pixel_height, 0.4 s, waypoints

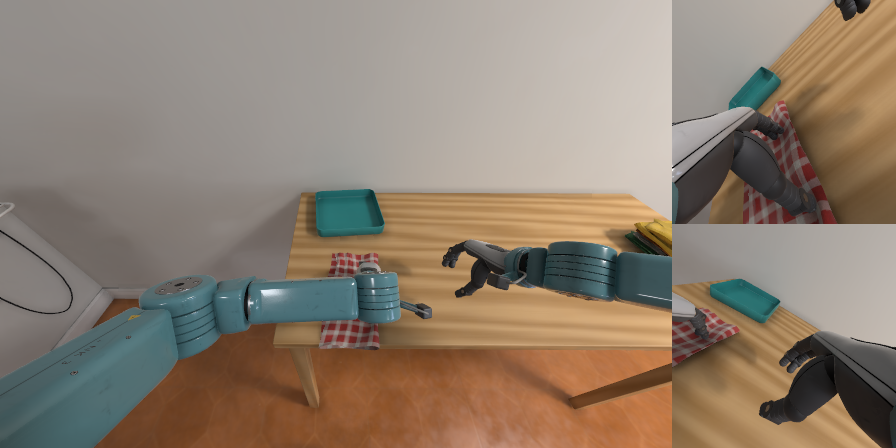R 261 443 304, -26 97 5, 1 -5 100, 60, tips 15 10 124, 21 84 126, 4 84 125. L 76 517 300, 0 100 3, 0 3 -100, 96, tips 16 8 123, 21 -106 124, 4 -106 125. Base. Head 0 43. Camera 531, 0 68 73, 100 0 0

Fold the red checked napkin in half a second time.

R454276087500500500501t500500500i500500500m500500500 L367299011501497500500t501500500i500500500m500500500
